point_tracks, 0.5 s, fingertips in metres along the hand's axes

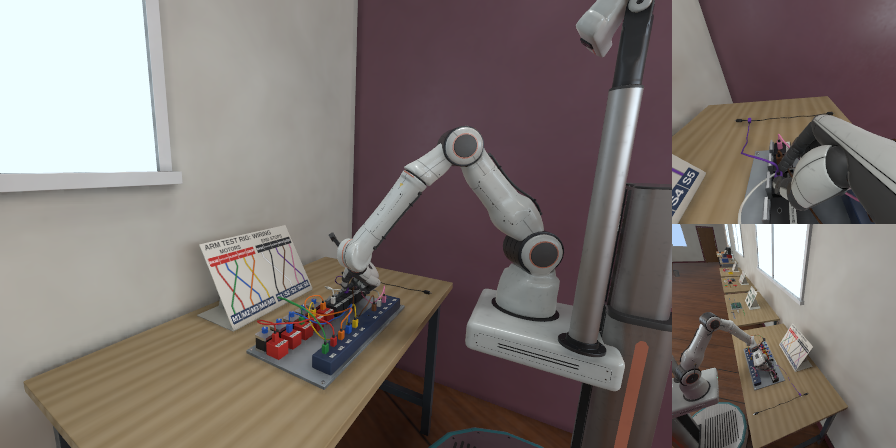R 43 233 1178, -40 68 61, 77 -10 62, 0, tips 20 54 175, 22 84 178, 9 64 88, -14 62 79, -31 59 72. Base. Camera 533, 2 -98 -19
0: (361.3, 266.4, 1.105)
1: (344.6, 286.2, 1.172)
2: (348.6, 285.0, 1.185)
3 thumb: (0.020, 0.054, 0.175)
4 index: (0.022, 0.084, 0.178)
5 middle: (0.009, 0.064, 0.088)
6 ring: (-0.014, 0.062, 0.079)
7 little: (-0.031, 0.059, 0.072)
base: (0.000, 0.000, 0.000)

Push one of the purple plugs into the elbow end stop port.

0: (361.3, 267.5, 1.105)
1: (344.5, 287.2, 1.172)
2: (348.6, 286.0, 1.185)
3 thumb: (0.023, 0.075, 0.169)
4 index: (0.026, 0.063, 0.171)
5 middle: (0.009, 0.064, 0.089)
6 ring: (-0.015, 0.061, 0.079)
7 little: (-0.030, 0.059, 0.073)
